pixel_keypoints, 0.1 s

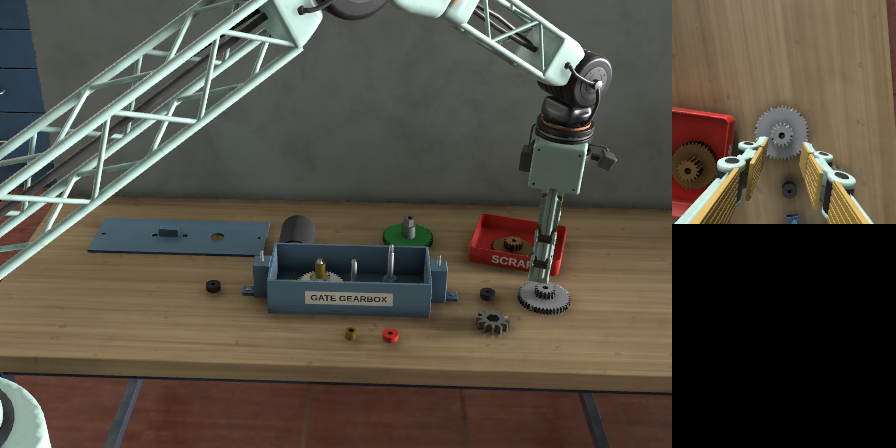R 356 64 1499, -3 87 49, -31 46 -83, 46. Base. Camera 884, 1 -87 -50

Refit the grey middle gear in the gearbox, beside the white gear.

R718478506711553506707583507 B500500500
